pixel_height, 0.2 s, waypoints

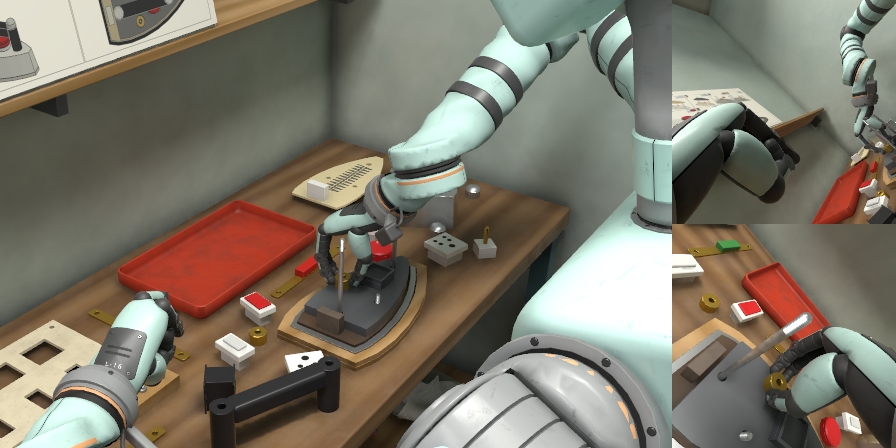R 24 601 943, 0 100 1, -83 0 56, 14, tips 10 26 103, 20 52 105, 5 53 105. L -133 483 665, 18 53 83, -12 85 -51, 0, tips 18 -37 67, 15 -39 104, 5 -37 62. Base. Camera 650, 1 49 87, 100 -3 0

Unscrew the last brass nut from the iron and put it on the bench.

R343275049499446499487t503513496i499493498m500493498 L173329166499500500500t500500500i500499501m500500500
